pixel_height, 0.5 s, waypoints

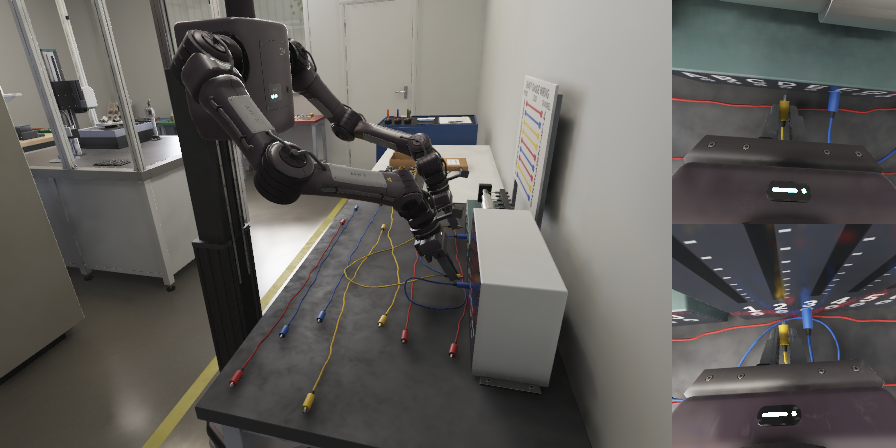R 263 501 839, 48 87 -14, -28 0 -96, 13. L 353 502 1144, 39 91 -11, -27 0 -96, 13. Base. Camera 551, -2 39 92, 100 5 0

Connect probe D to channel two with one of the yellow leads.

R461273051500500499487 L461223050500500500487 B500500500
